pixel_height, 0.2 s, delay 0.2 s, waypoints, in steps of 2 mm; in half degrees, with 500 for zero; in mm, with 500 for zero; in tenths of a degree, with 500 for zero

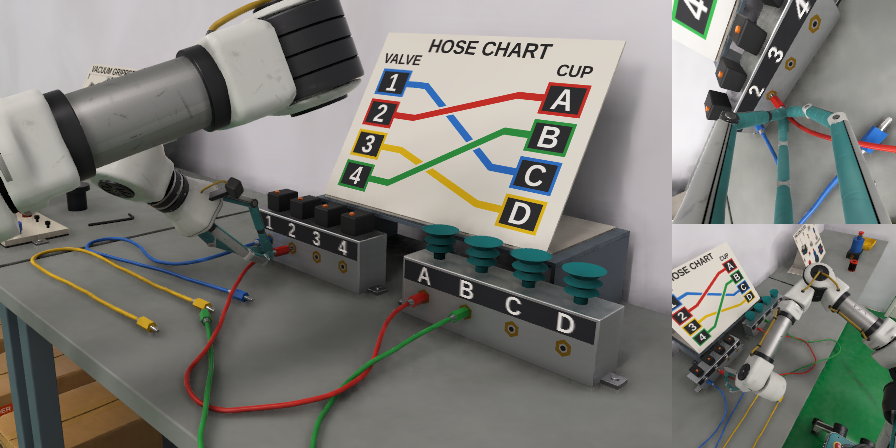R -109 365 1065, 56 60 58, -41 80 -43, 0, tips 0 -1 198, 5 5 200, -6 2 200. Base. Camera 1230, 0 29 96, 100 -1 0

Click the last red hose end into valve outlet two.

R275246433500501500581t500538479i450470463m550472465 B500500500
